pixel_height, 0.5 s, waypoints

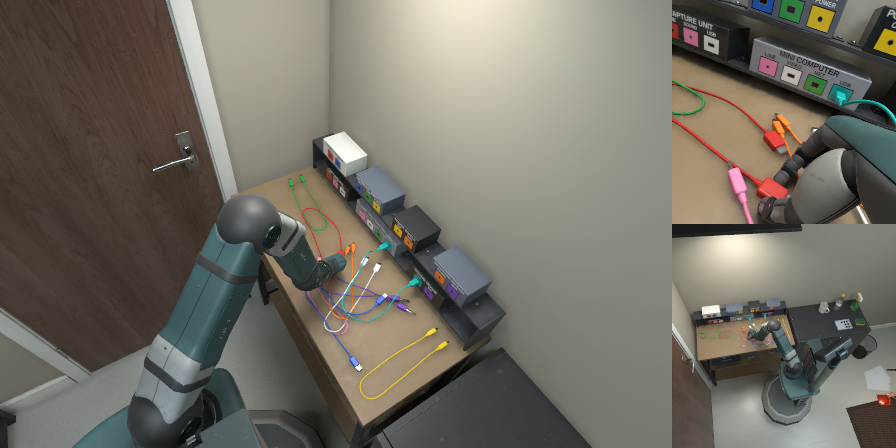R 0 962 638, -20 91 36, 87 -1 49, 8, tips 17 29 124, 15 61 125, 7 44 66. Base. Camera 977, 2 76 65, 100 -3 0

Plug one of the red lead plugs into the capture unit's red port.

R326266013472457477492t498504499i501496499m500500502
